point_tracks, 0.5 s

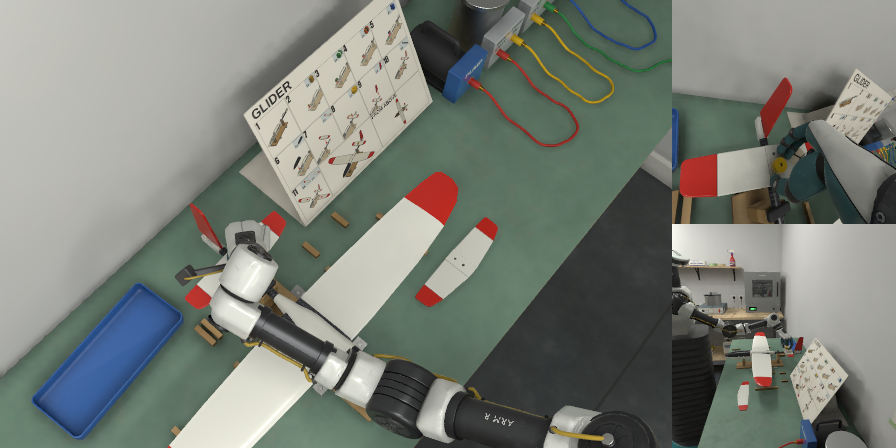R -172 65 1412, -3 43 90, -16 -89 42, 31, tips 15 24 124, 24 70 125, 7 70 125, -10 41 66, -22 39 59. Base. Camera 1441, 3 -43 -90
0: (235.7, 231.3, 1.304)
1: (242.7, 271.6, 1.401)
2: (239.6, 246.1, 1.423)
3: (0.015, 0.024, 0.124)
4: (0.024, 0.070, 0.125)
5: (0.007, 0.070, 0.125)
6: (-0.010, 0.041, 0.066)
7: (-0.022, 0.039, 0.059)
base: (0.000, 0.000, 0.000)

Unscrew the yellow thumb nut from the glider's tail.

0: (235.3, 231.0, 1.303)
1: (241.9, 267.6, 1.404)
2: (239.7, 249.4, 1.419)
3: (0.015, 0.030, 0.124)
4: (0.023, 0.062, 0.125)
5: (0.007, 0.063, 0.125)
